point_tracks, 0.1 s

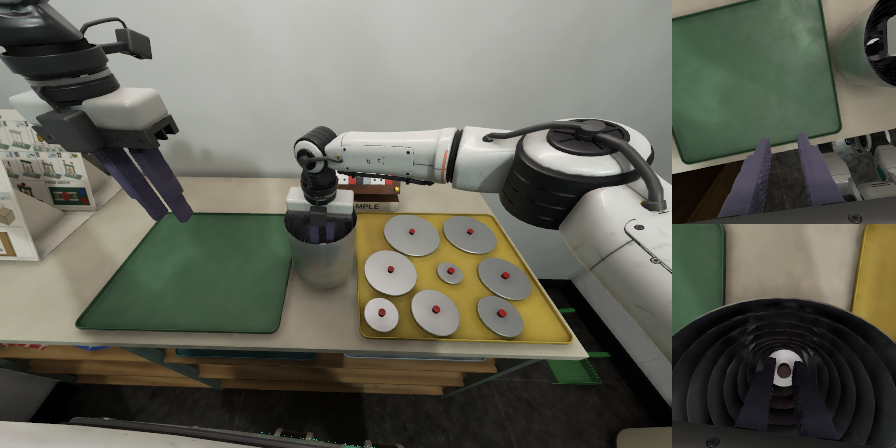R -31 58 555, 0 69 72, 100 7 -6, 20. L -258 -20 349, 0 69 72, 100 7 -7, 32. Base. Head 6 46. Camera 506, 0 -69 -72
0: (320.3, 210.9, 0.468)
1: (314.3, 245.8, 0.556)
2: (330.5, 247.0, 0.554)
10: (114.6, 135.0, 0.262)
11: (185.2, 211.2, 0.347)
12: (153.8, 209.1, 0.351)
base: (0.000, 0.000, 0.000)
head: (0.098, 0.804)

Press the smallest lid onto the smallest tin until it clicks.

0: (320.1, 210.8, 0.468)
1: (312.4, 245.6, 0.556)
2: (332.2, 247.1, 0.553)
10: (114.8, 135.3, 0.263)
11: (185.2, 211.3, 0.348)
12: (153.9, 209.2, 0.351)
head: (0.100, 0.803)
